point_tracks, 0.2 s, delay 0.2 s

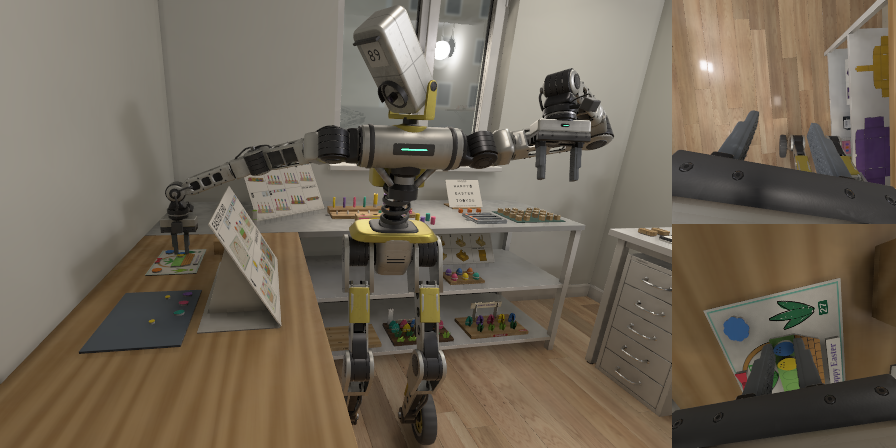R -537 92 1257, -4 96 29, 98 -2 19, 24. L 501 -111 818, -7 100 -6, -99 -7 9, 60. Base. Camera 495, 4 -96 -29
0: (177.8, 216.4, 1.222)
1: (174.0, 249.8, 1.252)
2: (187.4, 249.4, 1.261)
10: (558.6, 122.1, 0.824)
11: (538.1, 173.1, 0.821)
12: (575.0, 175.0, 0.814)
base: (0.000, 0.000, 0.000)

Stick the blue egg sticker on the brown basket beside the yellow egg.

0: (177.7, 216.5, 1.223)
1: (171.7, 250.1, 1.251)
2: (189.6, 249.5, 1.263)
10: (558.4, 122.0, 0.825)
11: (538.0, 173.0, 0.821)
12: (574.9, 175.0, 0.814)
